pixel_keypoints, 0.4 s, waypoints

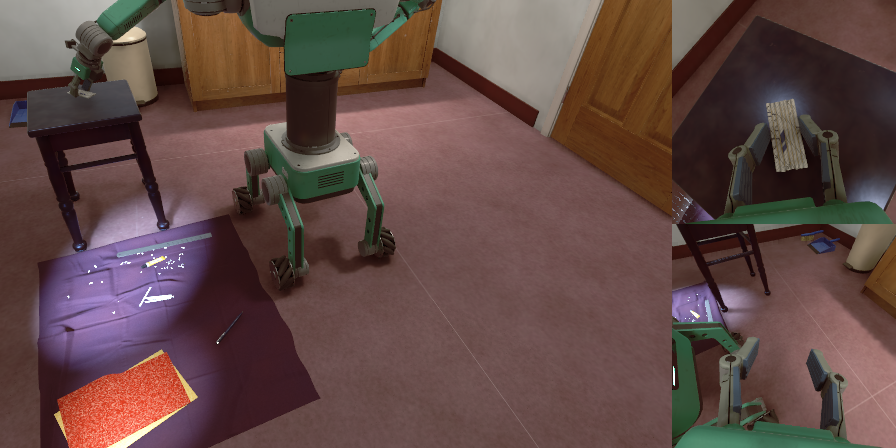R -113 -553 1738, -84 39 37, 17 -46 87, 60. L -832 -436 1449, -57 50 66, 35 -58 74, 37. Base. Camera 1125, 5 -77 -63

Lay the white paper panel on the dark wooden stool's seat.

R496264500 L255270511253305508241313514 B500500500
